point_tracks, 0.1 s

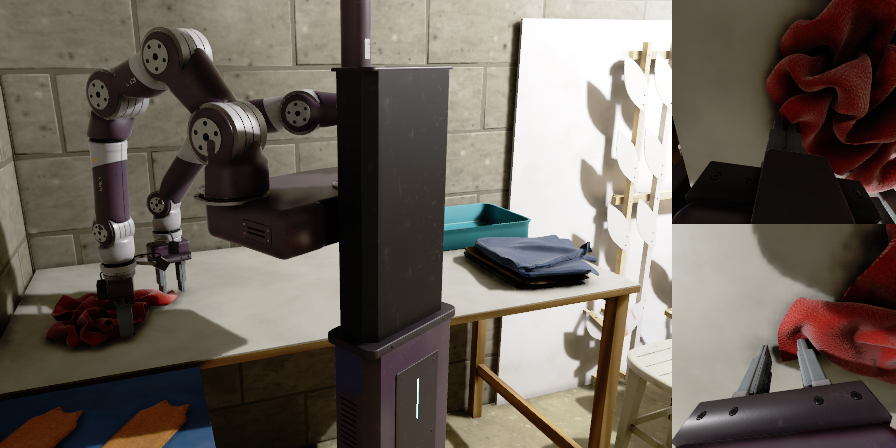R -411 161 1406, 1 96 27, -81 17 -56, 37. L -445 224 1191, 2 96 27, -34 -24 91, 5. Base. Camera 1342, -2 -96 -27
0: (167.0, 241.6, 1.374)
1: (182.4, 284.6, 1.422)
2: (160.2, 289.8, 1.390)
10: (118.8, 275.4, 1.159)
11: (125.8, 325.9, 1.202)
12: (125.9, 330.7, 1.179)
base: (0.000, 0.000, 0.000)

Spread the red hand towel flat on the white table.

0: (166.7, 243.3, 1.375)
1: (182.2, 286.2, 1.423)
2: (160.0, 291.5, 1.391)
10: (119.0, 276.7, 1.159)
11: (126.3, 327.0, 1.203)
12: (126.3, 332.2, 1.179)
